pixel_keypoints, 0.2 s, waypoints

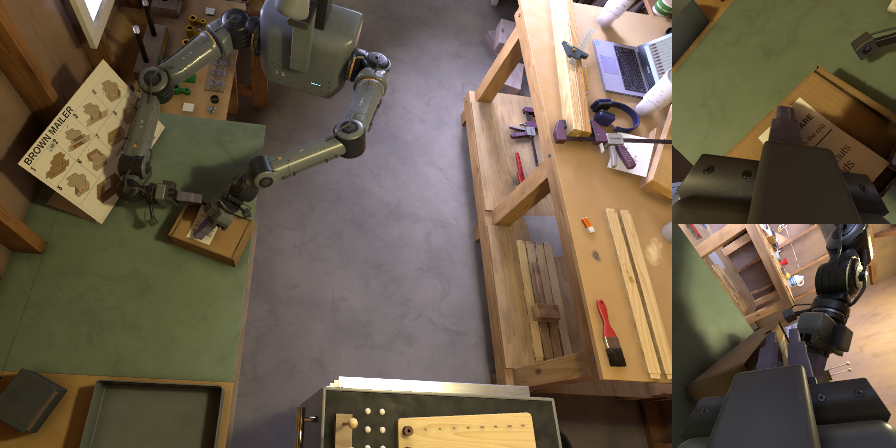R -434 -77 1392, 99 12 12, 14 -18 -97, 14. L -420 32 1355, -71 67 23, -39 -64 66, 0. Base. Camera 2238, 15 -43 -89

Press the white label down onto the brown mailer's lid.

R326443501366452500364447500 L389476504363510507365519503 B500500500
